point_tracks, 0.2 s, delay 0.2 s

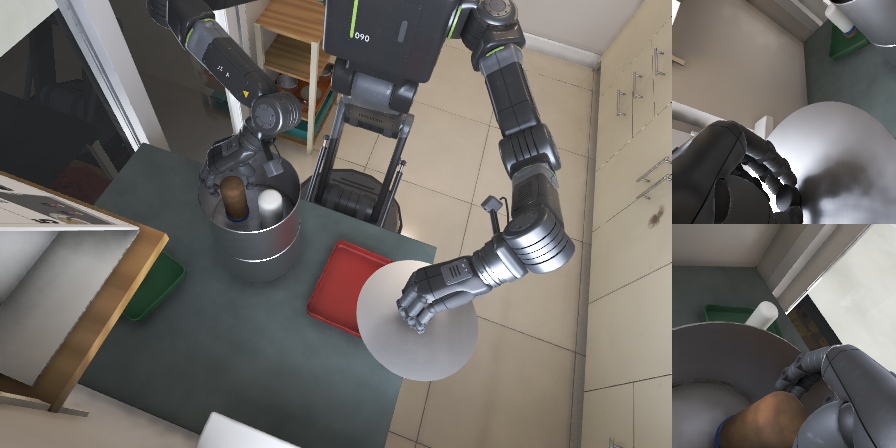R -223 -79 889, -9 48 87, -98 12 -17, 55, tips 15 12 125, 24 82 126, 6 81 126, -10 41 66, -22 39 59. L 144 144 698, -16 71 69, 98 5 18, 16, tips 14 -32 124, 21 -63 125, 4 -64 125, -12 -59 122, -28 -61 109. Base. Camera 1028, 9 -48 -87
0: (223.0, 150.5, 0.785)
1: (248.9, 184.3, 0.895)
2: (213.2, 188.0, 0.883)
3: (0.015, 0.012, 0.125)
4: (0.024, 0.082, 0.126)
5: (0.006, 0.081, 0.126)
6: (-0.010, 0.041, 0.066)
7: (-0.022, 0.039, 0.059)
10: (444.5, 263.2, 0.615)
11: (430.5, 308.9, 0.701)
12: (410.0, 308.7, 0.695)
13: (0.014, -0.032, 0.124)
14: (0.021, -0.063, 0.125)
15: (0.004, -0.064, 0.125)
16: (-0.012, -0.059, 0.122)
17: (-0.028, -0.061, 0.109)
base: (0.000, 0.000, 0.000)

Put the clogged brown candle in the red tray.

0: (224.0, 150.8, 0.786)
1: (244.7, 195.8, 0.882)
2: (219.5, 176.0, 0.900)
5: (0.006, 0.082, 0.126)
6: (-0.010, 0.040, 0.065)
10: (445.1, 263.1, 0.614)
11: (426.7, 308.8, 0.699)
12: (414.7, 308.7, 0.695)
13: (0.015, -0.047, 0.119)
14: (0.020, -0.054, 0.122)
15: (0.004, -0.058, 0.123)
